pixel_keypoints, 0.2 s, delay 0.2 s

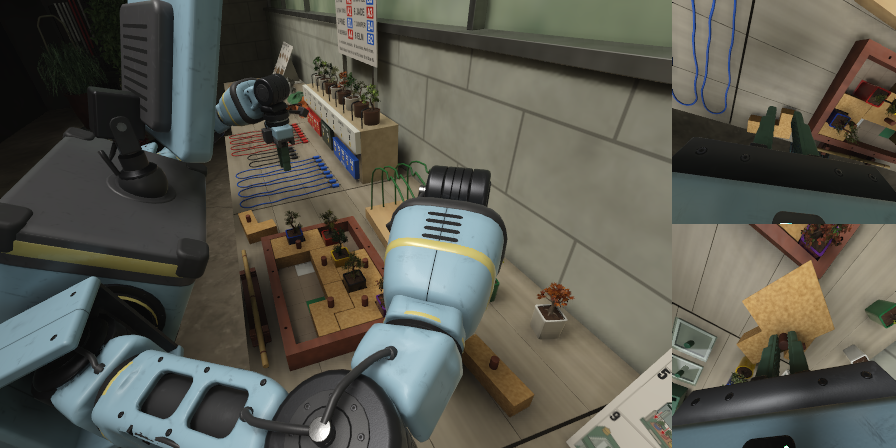R 168 137 546, 9 83 55, 43 -53 73, 13. L -147 -172 1008, 9 83 55, 42 47 -78, 23. Base. Camera 601, -8 -83 -56

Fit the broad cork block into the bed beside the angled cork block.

R588447453579556471588548444 L441349500 B500500500
